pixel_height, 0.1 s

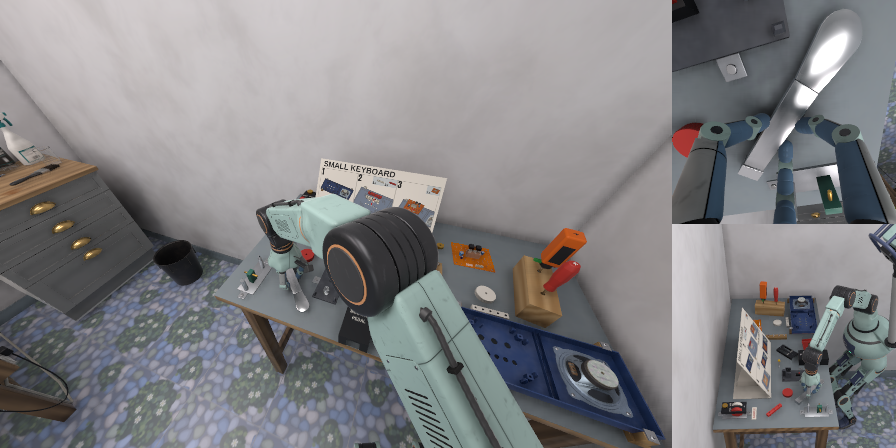R -148 600 421, -1 100 0, -90 -1 -44, 31, tips 0 -26 146, 17 13 145, -18 13 145. Base. Camera 617, 0 66 75, 100 0 0

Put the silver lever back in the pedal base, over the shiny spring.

R289277017500500500485t500511496i497491497m503492498 B500500500
